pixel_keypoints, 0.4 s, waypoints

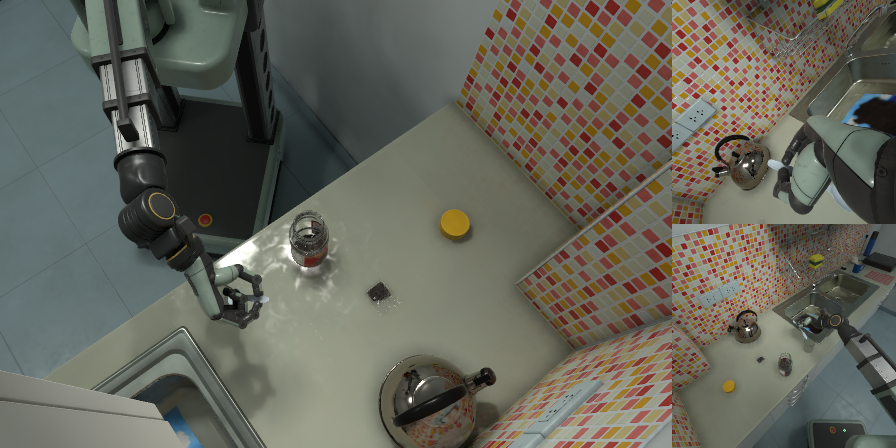R -122 130 929, 89 16 43, -14 99 -9, 0, tips 18 34 106, 19 55 108, 6 44 68, -10 41 60. Camera 2004, 3 -36 -93

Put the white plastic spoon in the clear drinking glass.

R340604574410615554406636553t501503498i500498499m500500500r500500500
